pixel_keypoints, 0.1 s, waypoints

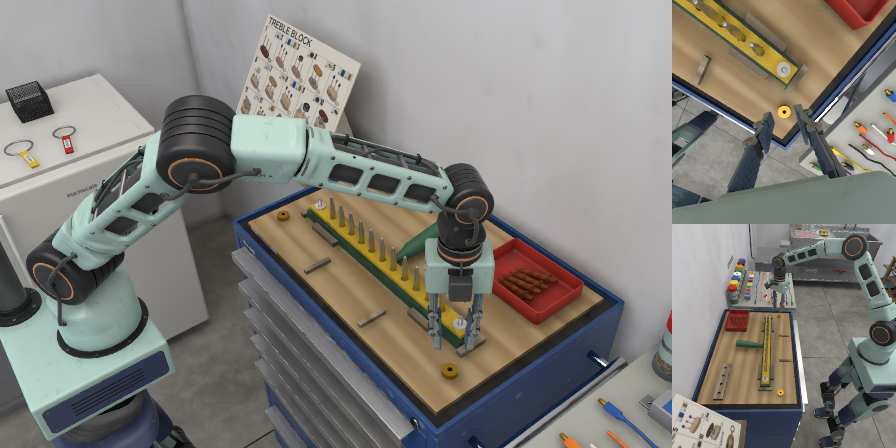R 188 179 1053, 6 77 63, 100 -1 -9, 38. Base. Camera 905, -6 -78 -63

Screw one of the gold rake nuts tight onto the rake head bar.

R616616511596700503630687517 B500500500
